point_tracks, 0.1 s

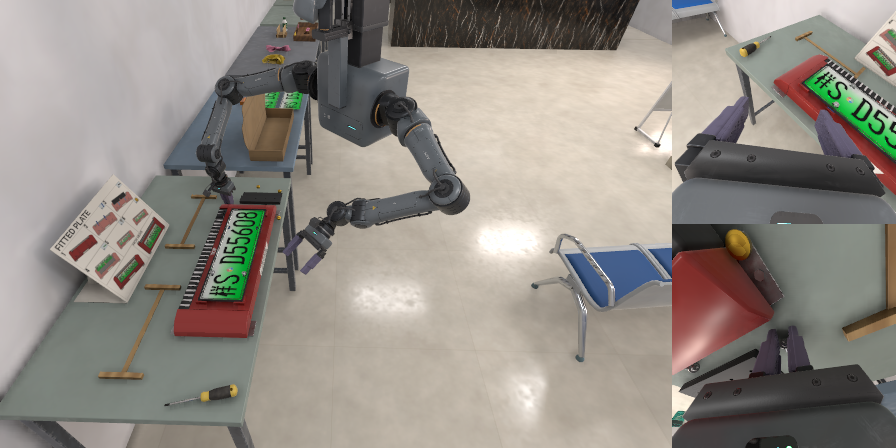R -502 -106 1779, 6 64 77, -93 -25 28, 15. L -130 120 1240, -67 74 -5, -62 -52 59, 94. Base. Camera 1100, 1 -76 -66
0: (220.5, 181.9, 1.687)
1: (231.0, 201.3, 1.774)
2: (224.7, 199.5, 1.784)
10: (320.0, 232.5, 1.246)
11: (285.7, 249.7, 1.274)
12: (305.1, 270.0, 1.207)
base: (0.000, 0.000, 0.000)

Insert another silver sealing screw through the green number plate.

0: (220.3, 181.2, 1.686)
1: (229.5, 200.3, 1.775)
2: (225.8, 199.3, 1.781)
